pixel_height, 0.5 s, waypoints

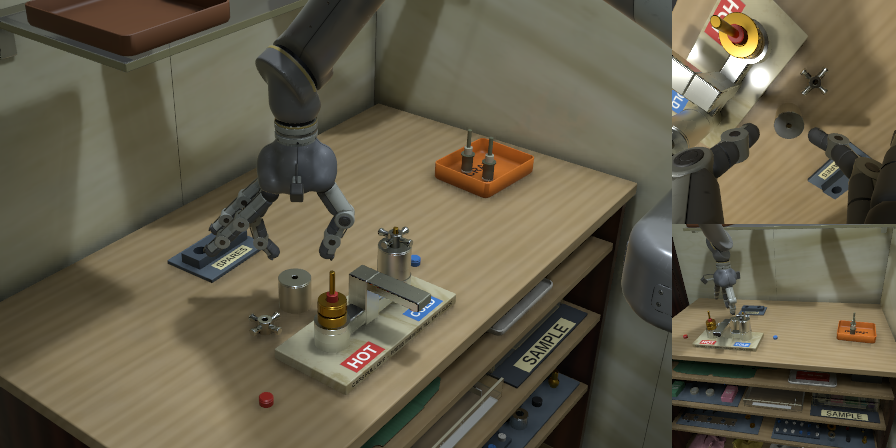R -51 741 1199, 1 100 -1, -100 1 2, 58, tips 0 -41 176, 30 125 157, 0 39 178, -30 125 156. Camera 860, 0 51 86, 100 0 0

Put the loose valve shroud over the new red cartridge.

R293257086501485501501t500500500i500499501m500500500r500500500
